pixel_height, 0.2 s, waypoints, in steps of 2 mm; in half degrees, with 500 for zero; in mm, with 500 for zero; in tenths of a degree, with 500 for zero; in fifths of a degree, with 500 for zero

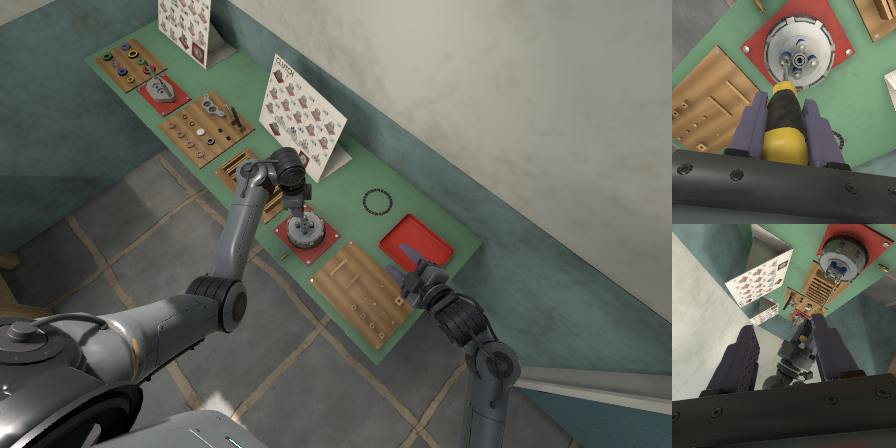R 153 704 208, -38 54 75, -44 61 -66, 52. L -109 803 394, 2 100 -2, 7 2 100, 32. Base. Head 31 67. Camera 1837, 0 92 39, 100 0 0

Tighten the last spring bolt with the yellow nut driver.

R399258567500500500500 L298207517500557500468 B500500500 E499500
